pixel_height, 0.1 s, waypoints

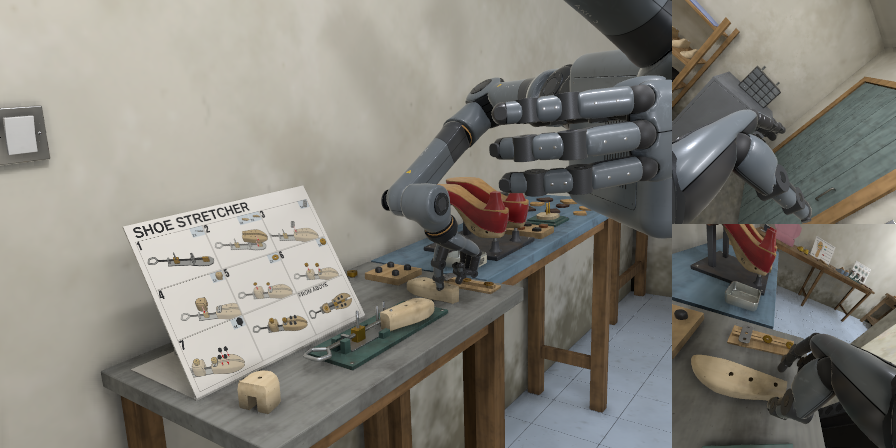R 219 420 1266, -13 98 15, 88 4 48, 24, tips 17 19 124, 26 74 125, 6 44 75, -13 40 66. L 144 36 474, -89 5 45, 45 -1 89, 96, tips 17 13 122, 29 -106 123, 6 -107 125, -18 -107 121. Base. Camera 465, -1 22 98, 100 6 0

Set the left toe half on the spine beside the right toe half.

R450269070501500500501t500499500i500500500m500500500r500500499 L529122429 B499500500
